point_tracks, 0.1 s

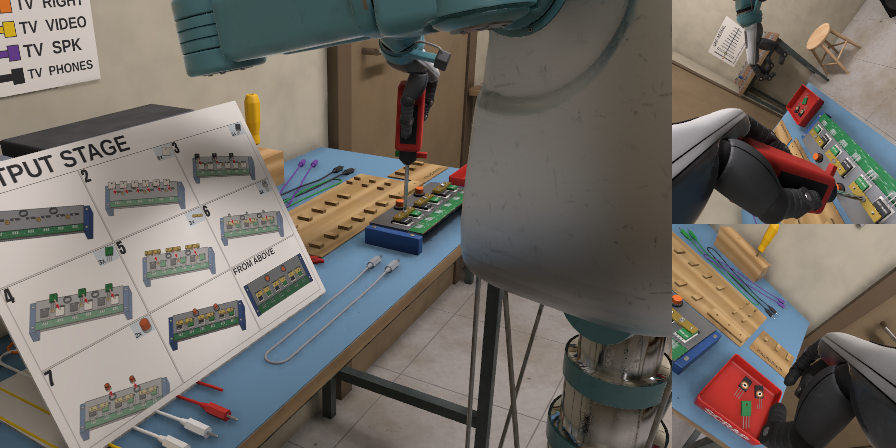R 356 -217 1323, 1 93 37, -83 -20 52, 14, tips 17 27 106, 17 68 107, 6 43 74. L 122 -165 1084, -14 85 52, -52 38 -76, 34, tips 25 -14 124, 21 -66 127, 3 -60 126. Base. Camera 453, -1 -93 -37
0: (519.8, 52.0, 1.278)
1: (522.6, 114.9, 1.314)
2: (506.1, 112.9, 1.332)
3: (0.017, 0.027, 0.106)
4: (0.017, 0.068, 0.107)
5: (0.006, 0.043, 0.074)
10: (425.2, 48.9, 1.022)
11: (402.4, 125.7, 1.063)
12: (417.0, 117.0, 1.104)
13: (0.025, -0.014, 0.124)
14: (0.021, -0.066, 0.127)
15: (0.003, -0.060, 0.126)
base: (0.000, 0.000, 0.000)

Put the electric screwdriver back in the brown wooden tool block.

0: (520.5, 52.2, 1.277)
1: (523.1, 115.1, 1.313)
2: (506.7, 113.2, 1.331)
10: (426.7, 45.0, 1.019)
11: (406.3, 120.8, 1.068)
12: (417.2, 114.1, 1.097)
13: (0.020, -0.060, 0.109)
14: (0.020, -0.032, 0.111)
15: (0.005, -0.046, 0.119)
